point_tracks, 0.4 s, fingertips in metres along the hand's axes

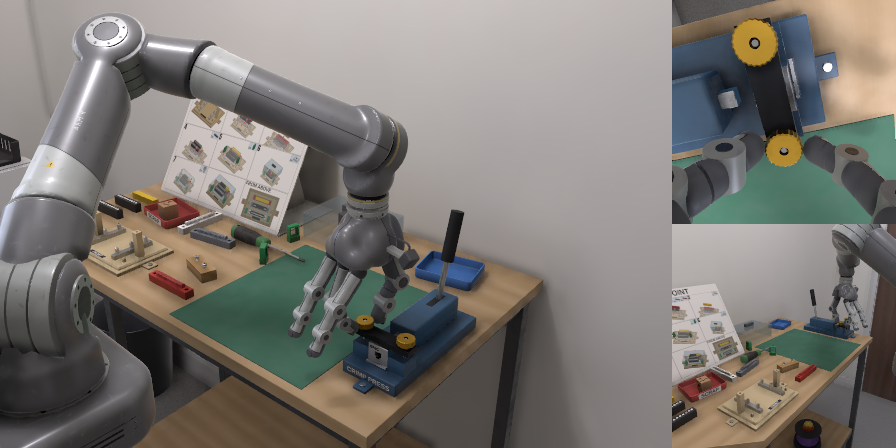R 44 141 1010, 0 91 42, -83 23 -50, 28, tips 0 -26 175, 30 109 169, 0 25 178, -30 105 172. Camera 637, 0 -91 -42
0: (365.7, 245.3, 0.959)
1: (376.4, 310.6, 1.022)
2: (351.2, 320.0, 0.998)
3 thumb: (0.000, -0.026, 0.175)
4 index: (0.030, 0.109, 0.169)
5 middle: (0.000, 0.025, 0.178)
6 ring: (-0.030, 0.105, 0.172)

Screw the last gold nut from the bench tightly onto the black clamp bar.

0: (365.3, 245.5, 0.959)
1: (368.3, 306.5, 1.033)
2: (358.6, 324.8, 0.986)
3 thumb: (0.000, -0.029, 0.175)
4 index: (0.030, 0.124, 0.158)
5 middle: (0.000, 0.026, 0.178)
6 ring: (-0.030, 0.124, 0.158)
